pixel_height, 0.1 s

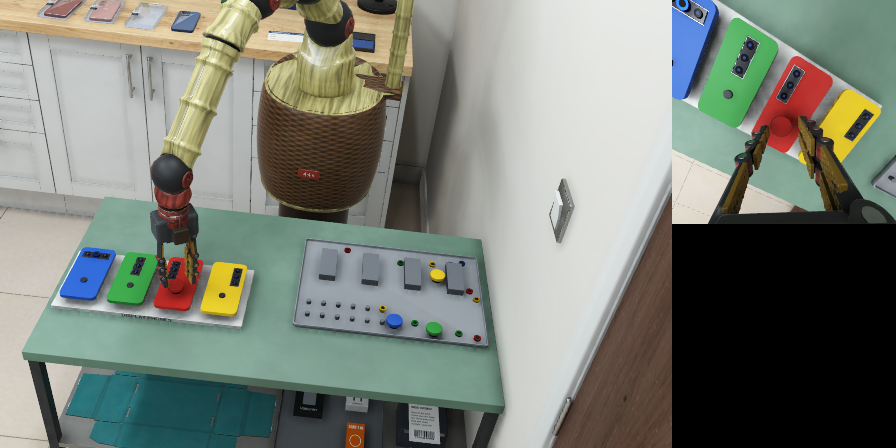R -253 1135 1209, 0 100 0, 88 0 48, 46. Base. Camera 1220, 6 62 78, 100 -9 0

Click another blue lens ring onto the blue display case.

R198266101500507500478 B500500500
